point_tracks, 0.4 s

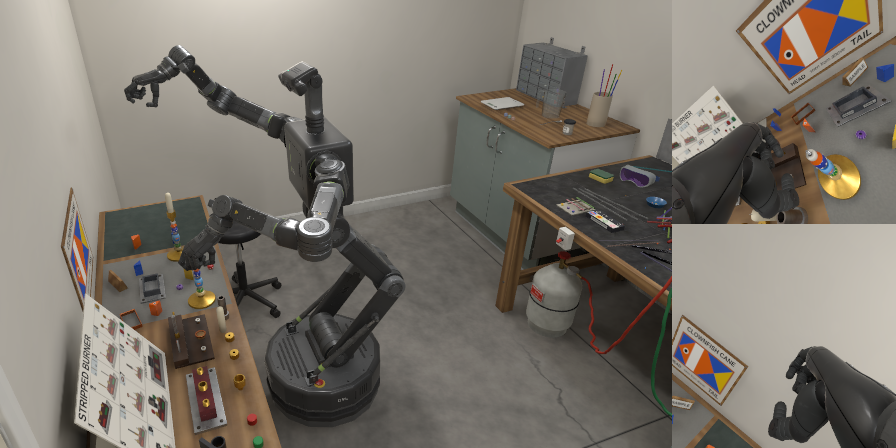R -671 -403 1793, -31 93 22, -79 -12 -60, 22, tips 16 21 106, 17 72 108, 6 43 74, -10 40 66, -22 39 60. L -422 140 1615, -3 87 49, 86 -23 45, 15, tips 18 -26 106, 17 -68 108, 6 -44 71, -10 -41 61, -21 -39 57. Base. Camera 1943, -1 -86 -51
0: (146.9, 70.5, 1.767)
1: (144.9, 106.8, 1.806)
2: (132.6, 103.6, 1.781)
3: (0.016, 0.021, 0.106)
4: (0.017, 0.072, 0.108)
5: (0.006, 0.043, 0.074)
6: (-0.010, 0.040, 0.066)
7: (-0.022, 0.039, 0.060)
10: (194.1, 234.8, 1.557)
11: (203.7, 266.8, 1.623)
12: (192.5, 269.8, 1.608)
13: (0.018, -0.026, 0.106)
14: (0.017, -0.068, 0.108)
15: (0.006, -0.044, 0.071)
16: (-0.010, -0.041, 0.061)
17: (-0.021, -0.039, 0.057)
base: (0.000, 0.000, 0.000)

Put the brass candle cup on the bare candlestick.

0: (146.8, 70.6, 1.767)
1: (144.8, 106.9, 1.806)
2: (132.4, 103.7, 1.781)
4: (0.016, 0.072, 0.108)
7: (-0.021, 0.039, 0.060)
10: (194.5, 233.9, 1.547)
11: (204.2, 266.1, 1.613)
12: (192.9, 269.2, 1.597)
13: (0.017, -0.026, 0.106)
15: (0.006, -0.044, 0.074)
16: (-0.010, -0.041, 0.065)
17: (-0.021, -0.039, 0.059)
